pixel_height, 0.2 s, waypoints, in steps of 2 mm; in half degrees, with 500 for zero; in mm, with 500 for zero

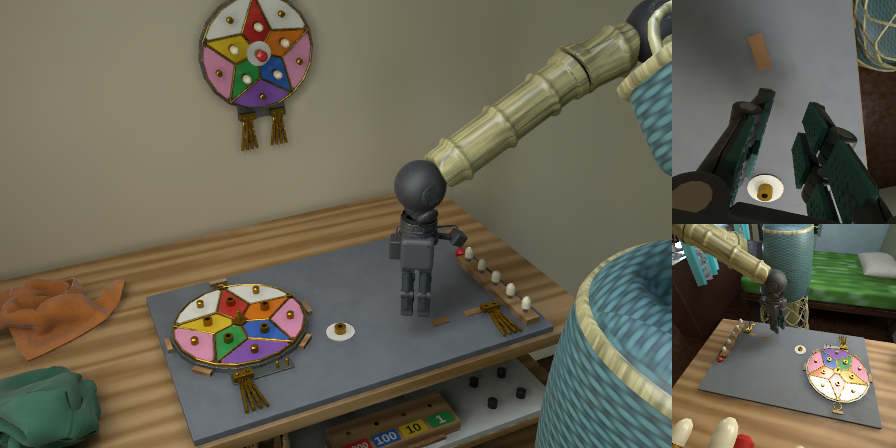R 124 755 1054, -1 100 -1, -15 -1 -99, 28. Camera 1626, -1 49 87, 100 3 0

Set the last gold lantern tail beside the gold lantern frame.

R438293435501482500500
